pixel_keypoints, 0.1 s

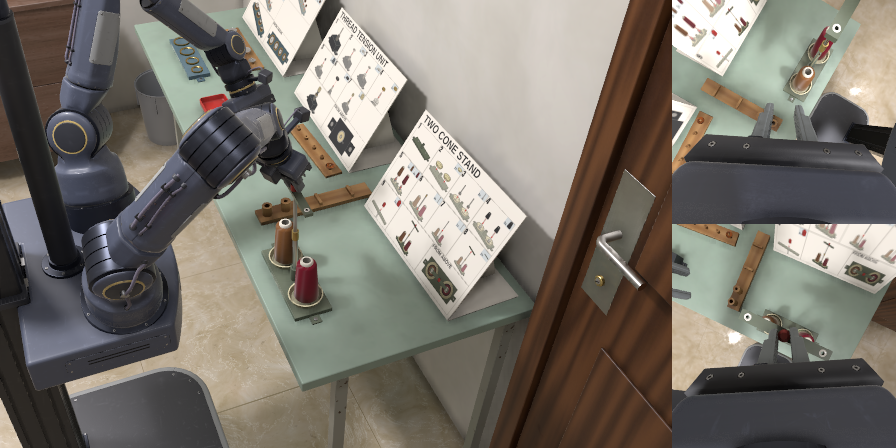R -86 -84 1578, 23 43 87, 80 43 -42, 17. L -160 -187 1736, 36 87 34, -66 49 -57, 29. Base. Camera 1302, 4 -74 -67

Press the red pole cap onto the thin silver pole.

R440396501453437500462444502 L408304500422383500437369500 B500500500
